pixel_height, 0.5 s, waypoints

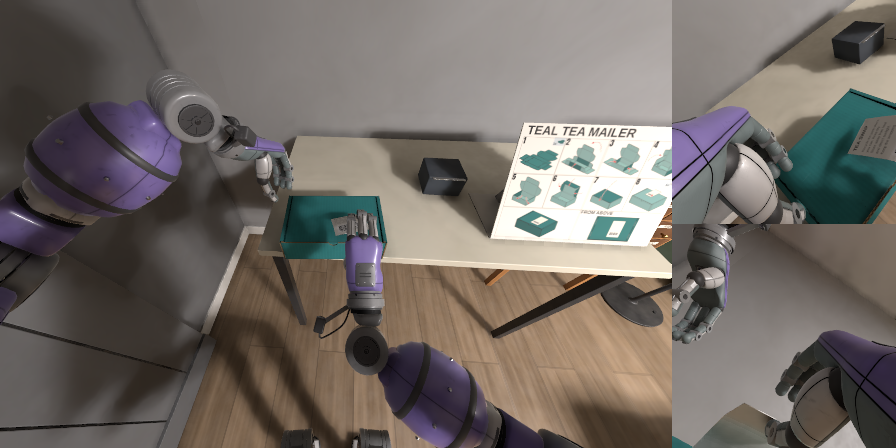R 38 368 299, 1 27 96, 1 -96 27, 28, tips 16 27 123, 21 69 125, 4 72 125, -12 69 122. L -120 324 370, 12 98 -13, -37 -8 -93, 35, tips 15 -21 124, 21 -71 126, 4 -72 125, -12 -73 122. Base. Head 0 50. Camera 518, 0 77 64, 100 0 0

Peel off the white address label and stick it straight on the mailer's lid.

R353229142500500500492t500505499i500497500m500498500r500500500 L311173187500500500489t500495499i500506499m500507500r500506500 B500500500
